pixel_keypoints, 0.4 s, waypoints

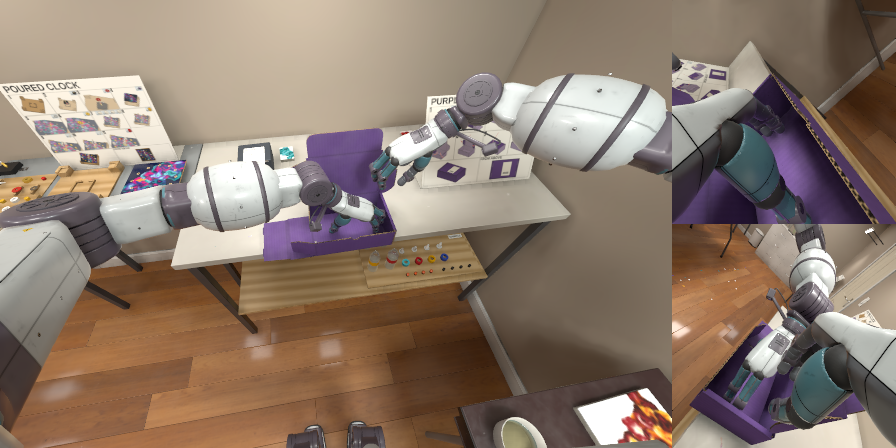R 149 -113 669, -18 49 85, -96 11 -27, 37, tips 21 29 153, 30 87 155, 6 87 154. L 61 11 796, 1 44 90, -100 8 -3, 119, tips 22 14 152, 30 -122 155, 6 -130 155. Base. Head -4 53. Camera 1512, 0 -61 -80

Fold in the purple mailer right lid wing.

R577384500568434502545436498t500495500i500505500m500506500 L522480514497509511538505513t500500500i501505502m500500500 B500500500 E496499
